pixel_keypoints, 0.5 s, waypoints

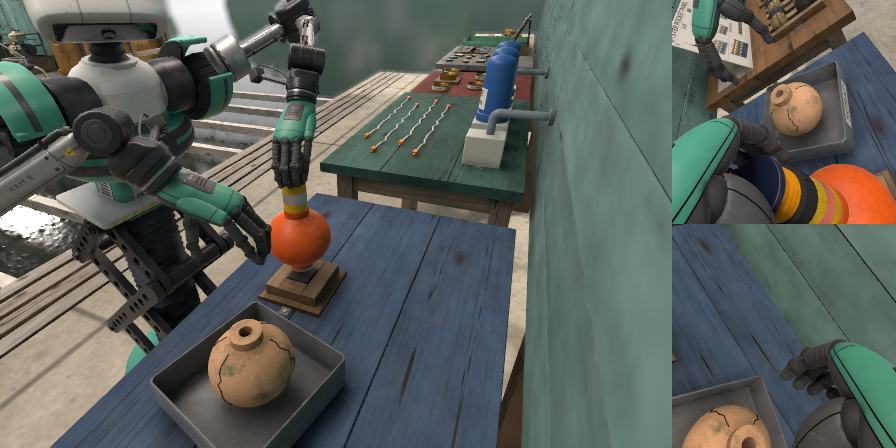R -159 39 562, 4 85 53, 100 -7 4, 80, tips 15 -1 124, 21 95 126, 3 94 126, -12 95 121, -27 94 107. L -91 -104 764, 3 84 55, 23 -54 81, 66, tips 15 -6 125, 22 -87 126, 4 -87 126, -13 -88 122, -27 -88 110. Base. Camera 1335, -3 -85 -53

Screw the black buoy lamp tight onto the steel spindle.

R376428499t500500500i500500500m500500500r500499500l500502500 L448335499444412495465435501t500500500i500500500m500500500r500500500l500498500 B500500500
